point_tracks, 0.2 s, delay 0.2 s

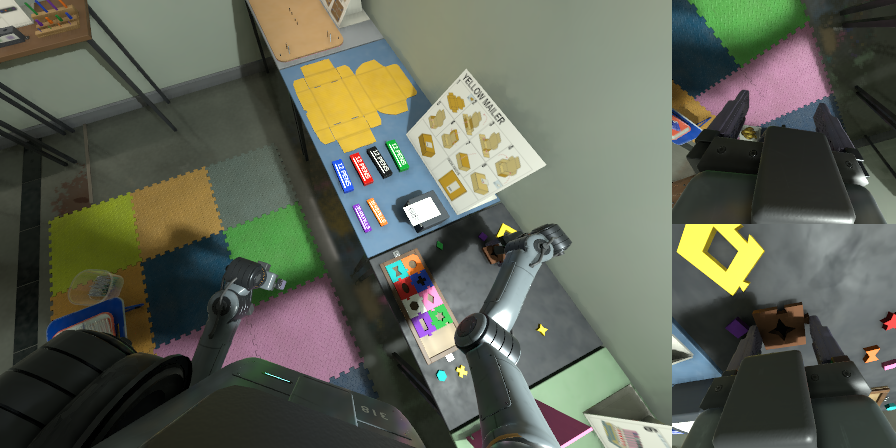R 581 107 808, 0 31 95, 35 89 -30, 69. L -228 189 755, 0 31 95, 96 27 -9, 94. Base. Camera 834, 0 -31 -95
0: (522.4, 245.2, 0.695)
1: (489.2, 241.2, 0.822)
2: (503.1, 264.2, 0.795)
10: (255.3, 275.9, 0.641)
11: (283.1, 284.2, 0.749)
12: (251.7, 274.1, 0.760)
base: (0.000, 0.000, 0.000)

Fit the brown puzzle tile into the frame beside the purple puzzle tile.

0: (525.9, 244.2, 0.682)
1: (492.4, 241.6, 0.807)
2: (505.0, 262.3, 0.784)
10: (255.3, 275.9, 0.641)
11: (283.2, 284.2, 0.749)
12: (251.7, 274.1, 0.760)
